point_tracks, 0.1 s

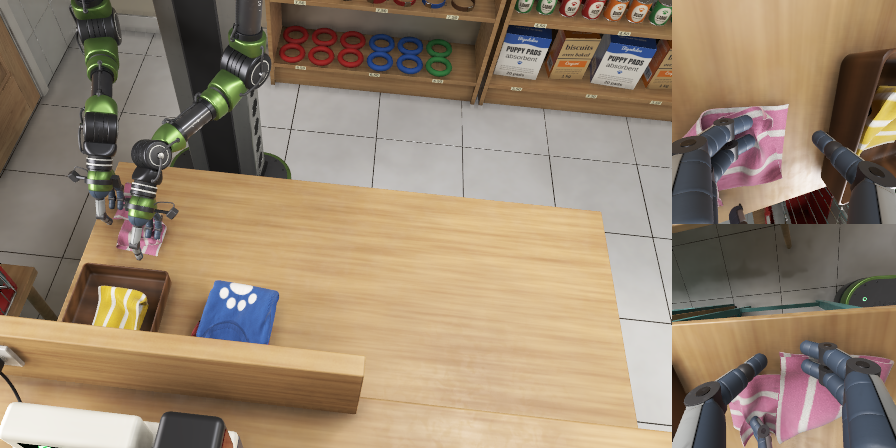R -585 -31 1602, -4 66 75, 10 -74 66, 36, tips 0 -27 146, 12 26 147, -12 26 147. L -478 51 1541, -12 77 63, -17 61 -78, 63, tips 0 40 146, 12 -42 146, -12 -39 147. Base. Camera 1356, 4 -56 -83
0: (100.0, 178.0, 1.513)
1: (107.5, 218.8, 1.584)
2: (114.8, 203.3, 1.621)
3: (0.000, -0.027, 0.146)
4: (0.012, 0.026, 0.147)
5: (-0.012, 0.026, 0.147)
10: (141.4, 205.6, 1.466)
11: (137.9, 253.8, 1.508)
12: (151.6, 232.9, 1.573)
13: (0.000, 0.040, 0.146)
14: (0.012, -0.042, 0.146)
15: (-0.012, -0.039, 0.147)
base: (0.000, 0.000, 0.000)

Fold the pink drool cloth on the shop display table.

0: (100.3, 178.4, 1.515)
1: (107.5, 219.6, 1.585)
2: (115.1, 203.2, 1.624)
4: (0.012, 0.025, 0.146)
5: (-0.012, 0.032, 0.148)
10: (141.5, 204.9, 1.464)
11: (137.9, 253.3, 1.506)
12: (151.5, 232.7, 1.570)
14: (0.012, -0.040, 0.148)
